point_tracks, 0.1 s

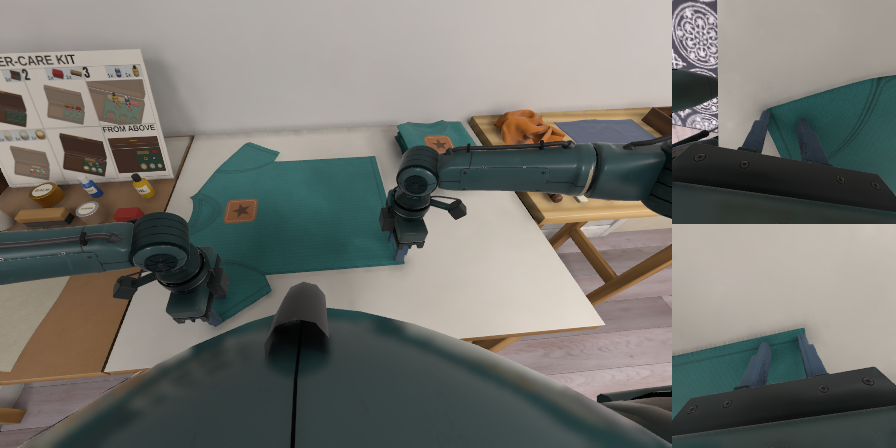R 129 49 594, 0 63 78, 9 77 -63, 38. L -222 154 517, 0 63 78, -9 -77 63, 38. Base. Head -6 52. Camera 1298, 0 -62 -78
0: (406.6, 208.2, 0.501)
1: (392.3, 234.9, 0.612)
2: (398.4, 257.5, 0.576)
10: (189.2, 274.7, 0.424)
11: (218.2, 291.3, 0.535)
12: (212.5, 321.6, 0.499)
base: (0.000, 0.000, 0.000)
head: (-0.098, 0.901)

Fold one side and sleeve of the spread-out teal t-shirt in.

0: (406.5, 208.8, 0.502)
1: (392.2, 235.3, 0.613)
2: (398.3, 257.9, 0.577)
10: (189.5, 275.2, 0.425)
11: (218.4, 291.7, 0.536)
12: (212.8, 321.9, 0.500)
